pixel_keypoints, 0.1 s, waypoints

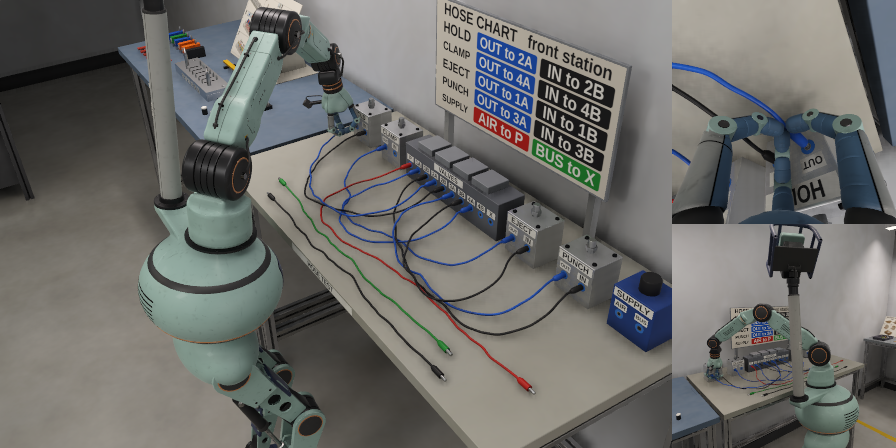R 28 -279 2136, 23 77 59, 60 -60 54, 2, tips 0 -9 132, 12 4 133, -5 1 133. Base. Camera 1004, -7 -83 -56

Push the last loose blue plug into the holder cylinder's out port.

R501310502509363503511360500t500506496i488496492m510497493 B501500500
